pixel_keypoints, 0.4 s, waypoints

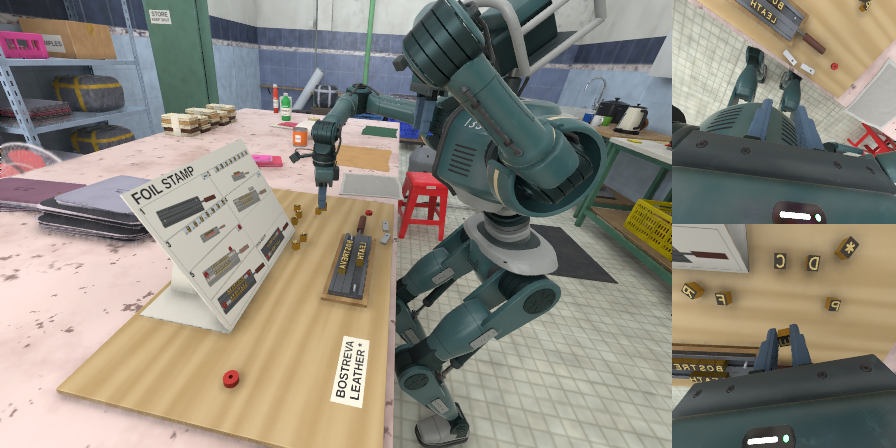R -43 -65 918, -7 87 48, -10 -49 87, 17. L 207 -238 734, -6 87 49, -15 -49 86, 32. Base. Camera 480, 6 -87 -48

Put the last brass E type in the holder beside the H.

R508433381508499396501492382 L594271500579350500588356499 B500500500
